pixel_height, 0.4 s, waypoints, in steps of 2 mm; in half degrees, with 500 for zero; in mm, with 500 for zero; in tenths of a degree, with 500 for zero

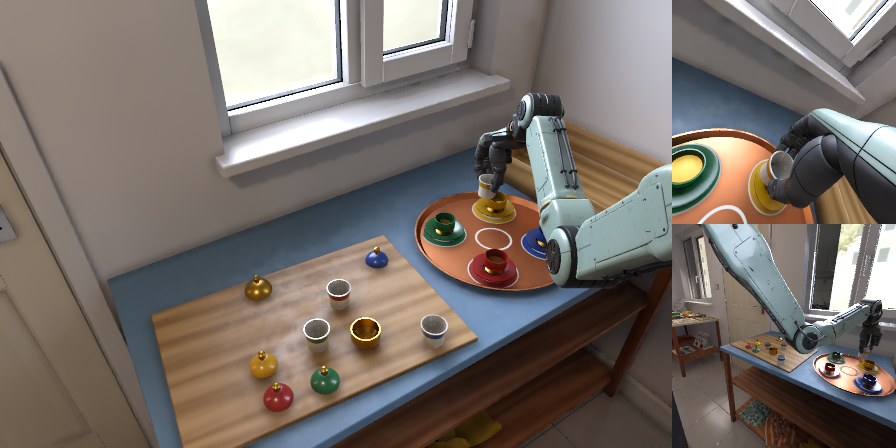R 352 666 1048, -1 100 -1, -14 0 99, 42, tips 20 25 149, 31 86 150, 8 86 150, -13 52 67. Base. Camera 1543, -3 60 80, 100 4 0

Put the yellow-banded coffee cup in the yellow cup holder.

R499178433501503499485t501508499i499496499m500497500r500500500 B500500500
